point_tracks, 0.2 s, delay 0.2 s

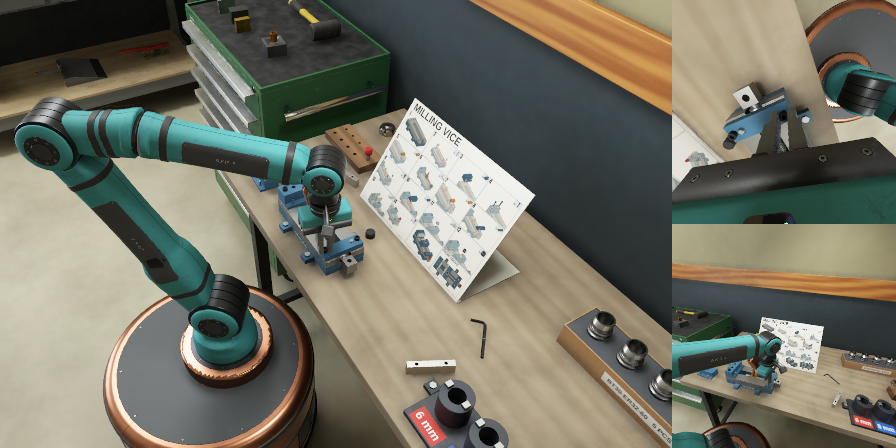R -25 52 1298, -1 72 70, -95 20 -22, 11. Camera 1842, 1 -72 -70
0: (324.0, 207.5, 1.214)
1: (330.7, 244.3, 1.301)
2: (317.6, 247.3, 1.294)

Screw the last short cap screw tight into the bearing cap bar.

0: (323.8, 208.2, 1.215)
1: (327.1, 248.6, 1.294)
2: (320.7, 244.3, 1.303)
